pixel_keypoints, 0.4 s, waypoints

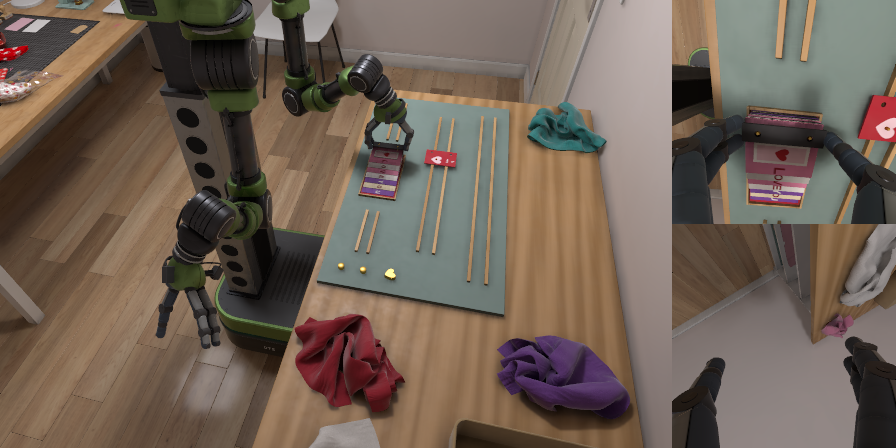R -288 210 936, 1 100 -2, 82 -2 -58, 126, tips 0 -75 146, 12 74 147, -12 74 147. L 153 -234 1442, 4 67 74, 97 15 -18, 85, tips 0 52 145, 12 -51 146, -12 -51 146. Base. Camera 985, -4 -67 -74

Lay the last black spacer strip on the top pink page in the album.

R349569499326656500375670500 L553331503566385504535379502t500492500i500507501m500507501 B500499500
